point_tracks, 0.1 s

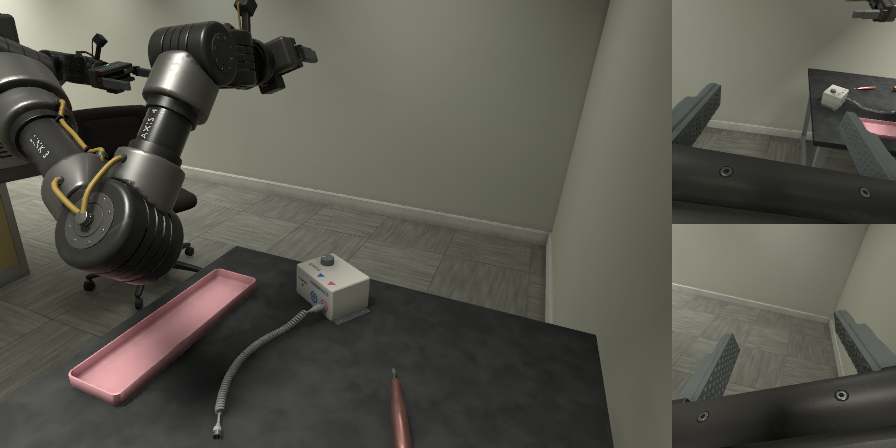R -88 -286 816, 30 -28 91, 90 -24 -37, 89. L -507 -375 1171, 94 22 -25, -33 49 -81, 110. Camera 493, 4 -92 -40
0: (256.5, 62.5, 0.706)
1: (261.8, 76.6, 0.836)
2: (313.2, 54.7, 0.796)
10: (103.8, 72.9, 1.201)
11: (123.3, 85.3, 1.118)
12: (157.3, 73.7, 1.223)

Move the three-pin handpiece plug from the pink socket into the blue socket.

0: (251.1, 81.1, 0.697)
1: (263.9, 95.7, 0.826)
2: (309.8, 81.5, 0.789)
10: (103.6, 72.8, 1.201)
11: (123.0, 85.2, 1.118)
12: (157.1, 73.6, 1.223)
